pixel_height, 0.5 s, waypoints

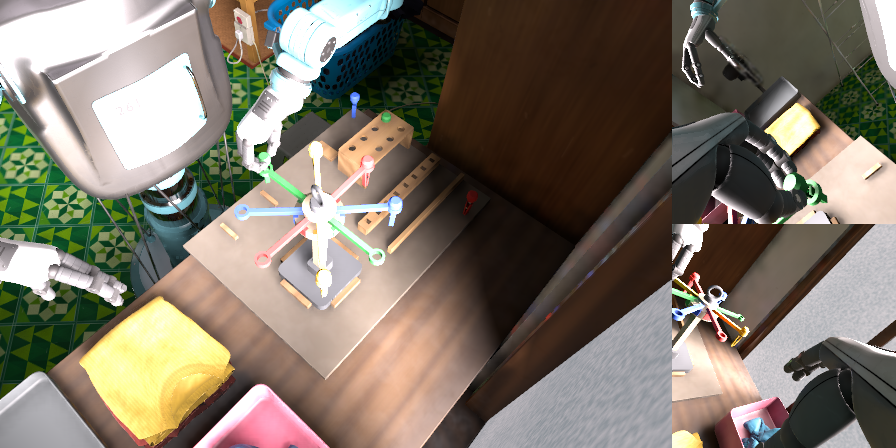R -327 638 285, 34 94 -4, 93 -34 -11, 96, tips 15 -12 123, 21 106 124, 4 106 125. L -113 703 570, -1 100 2, 67 -1 74, 15, tips 15 -30 124, 21 -61 125, 4 -58 125. Base. Camera 991, 1 85 53, 100 -2 0

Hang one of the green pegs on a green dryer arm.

R079291353m500500500 L262158279497500499485t501483495i499511496m500506498 B500500500
